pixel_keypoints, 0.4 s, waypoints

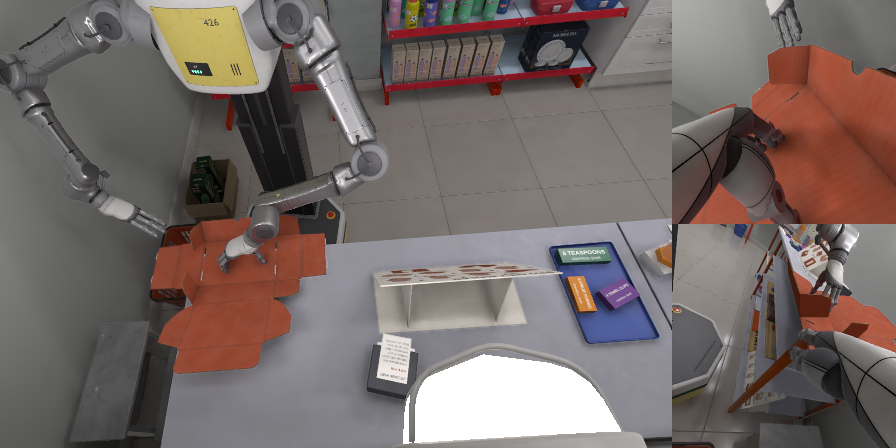R -689 0 1316, 10 53 84, 93 25 -27, 40, tips 30 104 101, 28 155 105, 5 166 110, -19 157 105. L -298 122 1209, 5 60 80, 99 -12 3, 104, tips 9 10 133, 25 -112 135, 7 -113 136, -11 -113 131. Base. Camera 1886, -7 -52 -85

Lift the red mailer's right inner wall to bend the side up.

R300476566316500561326510547t500500500m500501499r500500500 L400525505427551504393558505t501490502i500500500m499504500r500500500 B500500500
